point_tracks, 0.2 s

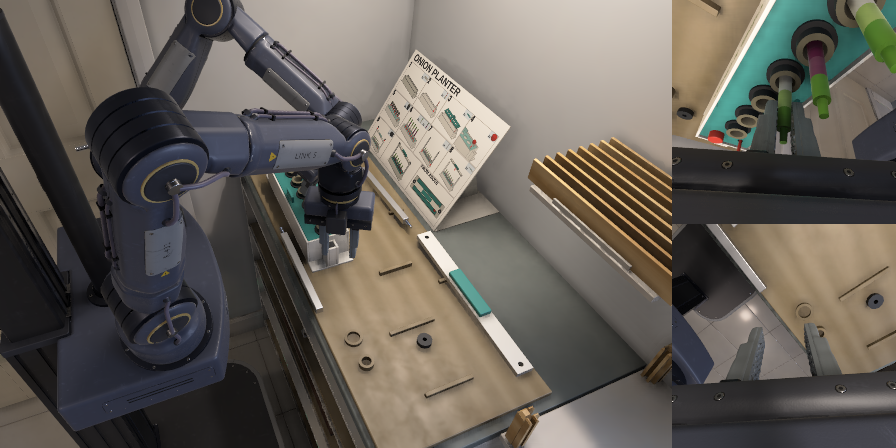R 6 44 886, -1 73 69, 99 11 -11, 38. L -65 -84 1142, -32 49 81, -62 53 -57, 12. Base. Camera 854, 0 -73 -69
0: (338.8, 195.8, 0.803)
1: (322.0, 245.7, 0.889)
2: (354.3, 249.3, 0.882)
10: (322.7, 155.3, 1.044)
11: (302.3, 190.0, 1.133)
12: (311.3, 183.2, 1.151)
base: (0.000, 0.000, 0.000)

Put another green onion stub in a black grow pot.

10: (322.8, 154.9, 1.045)
11: (300.7, 191.1, 1.130)
12: (312.9, 182.0, 1.154)
